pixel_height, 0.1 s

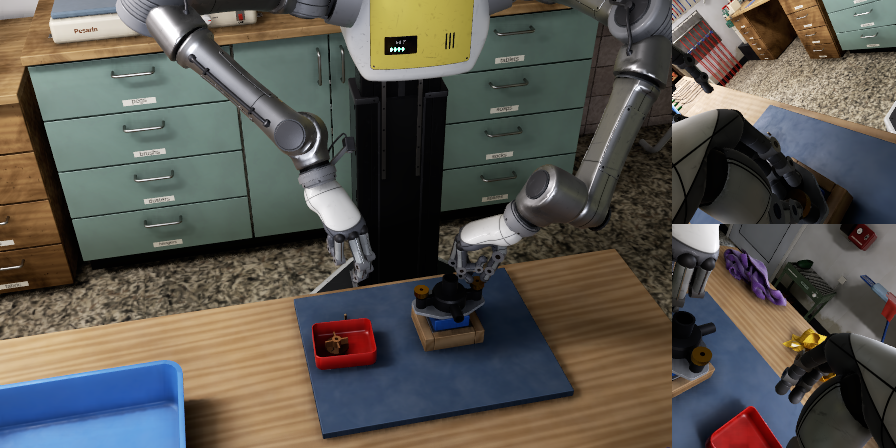R -6 863 1058, 0 100 0, 51 0 -86, 59, tips 12 13 134, 26 88 135, 7 89 135, -11 43 71. L 225 918 1080, 1 100 1, 96 0 -28, 10, tips 17 -40 134, 27 -68 137, 7 -64 136, -11 -43 71. Base. Camera 1061, -2 59 80, 100 3 0

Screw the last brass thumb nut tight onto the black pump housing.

R348259199500500500501t500500500i500500500m500500500r500500500 L478271145499442500497t500500500i498505499m500502500r500500500 B500500500
